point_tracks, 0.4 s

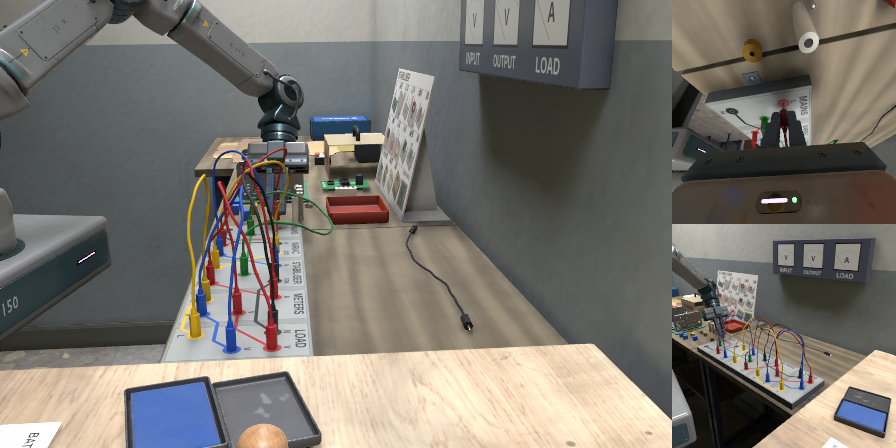R -108 -30 1227, -1 96 -29, 100 0 -4, 11. Base. Camera 354, -1 -96 -26
0: (278.0, 145.6, 1.261)
1: (267.3, 206.4, 1.228)
2: (284.1, 206.4, 1.226)
base: (0.000, 0.000, 0.000)

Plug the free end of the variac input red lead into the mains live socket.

0: (278.1, 150.6, 1.263)
1: (268.4, 211.5, 1.229)
2: (283.2, 211.5, 1.228)
